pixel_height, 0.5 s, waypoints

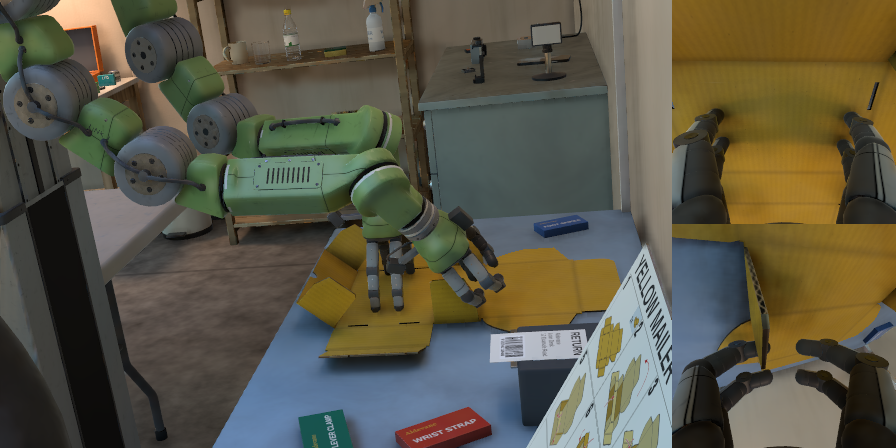R 156 541 1319, 60 76 26, -3 -31 95, 24, tips 18 -21 131, 18 20 130, -18 20 130, -18 -20 131. L 16 580 1449, 0 100 0, 19 0 98, 126, tips 18 75 146, 18 -75 146, -18 -75 146, -18 74 146. Base. Camera 594, -4 30 95, 99 13 0

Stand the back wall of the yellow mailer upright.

R468267076499500494499t500501499i500500500m500500500r500500500 L391290003500501501493t499491503i500509504m500506503r500493503 B500500500
